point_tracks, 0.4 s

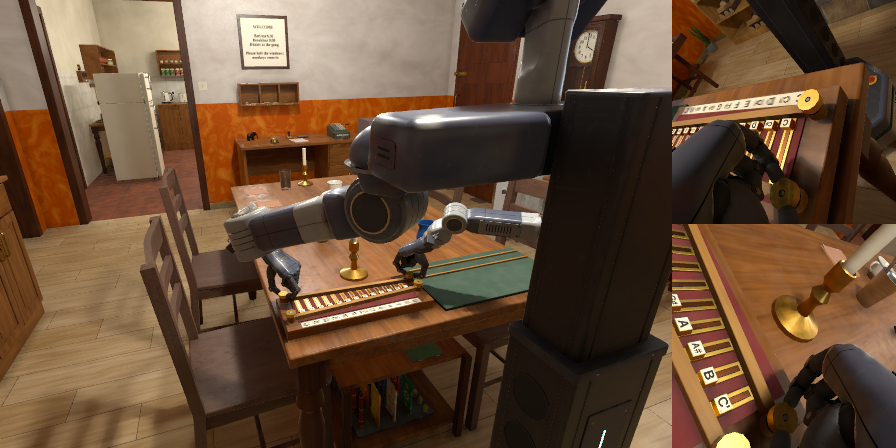R 222 159 1147, 1 93 36, -81 -20 56, 11, tips 16 28 107, 18 64 108, 6 45 63, -10 42 56, -22 41 51. L -143 202 1052, 2 93 37, -86 -17 48, 11, tips 17 -28 107, 18 -64 108, 6 -46 63, -10 -42 56, -22 -42 51. Base. Camera 1375, -1 -93 -36
0: (411.0, 239.2, 1.104)
1: (413.4, 277.1, 1.139)
2: (404.0, 274.3, 1.156)
3: (0.016, 0.028, 0.107)
4: (0.018, 0.064, 0.108)
5: (0.006, 0.045, 0.063)
6: (-0.010, 0.042, 0.056)
7: (-0.022, 0.041, 0.051)
10: (280.2, 257.1, 1.008)
11: (279.0, 294.6, 1.059)
12: (288.0, 297.5, 1.044)
13: (0.017, -0.028, 0.107)
14: (0.018, -0.064, 0.108)
15: (0.006, -0.046, 0.063)
16: (-0.010, -0.042, 0.056)
17: (-0.022, -0.042, 0.051)
base: (0.000, 0.000, 0.000)

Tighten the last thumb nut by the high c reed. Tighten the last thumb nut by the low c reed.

0: (410.1, 239.9, 1.104)
1: (413.7, 277.5, 1.139)
2: (402.4, 275.1, 1.154)
3: (0.016, 0.024, 0.108)
4: (0.017, 0.067, 0.108)
5: (0.006, 0.044, 0.064)
6: (-0.011, 0.042, 0.056)
7: (-0.022, 0.040, 0.051)
10: (280.4, 257.6, 1.007)
11: (277.8, 295.6, 1.056)
12: (288.9, 297.8, 1.045)
13: (0.016, -0.025, 0.106)
14: (0.017, -0.067, 0.108)
15: (0.006, -0.045, 0.064)
16: (-0.010, -0.042, 0.057)
17: (-0.022, -0.041, 0.052)
